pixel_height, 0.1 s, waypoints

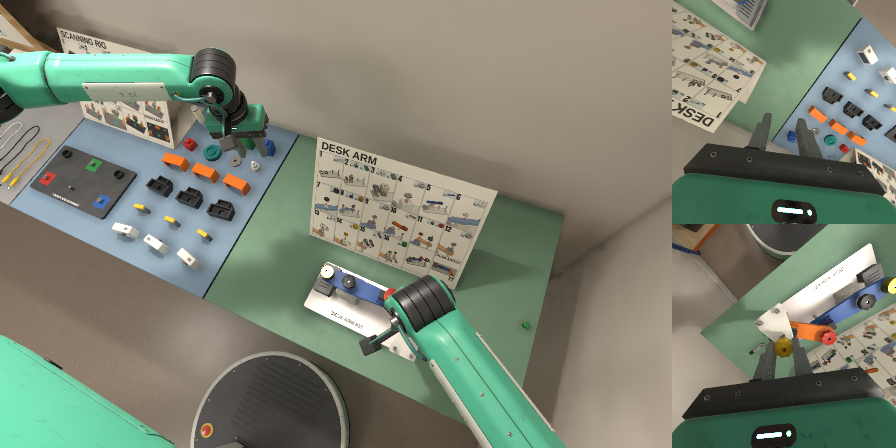R 63 746 120, 0 100 1, -64 -1 77, 23. L -258 647 492, 0 100 0, -100 0 5, 37. Base. Camera 968, -10 90 42, 99 11 0

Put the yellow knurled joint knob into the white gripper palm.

R411328221500501497477 L251150321500500500500 B500500499
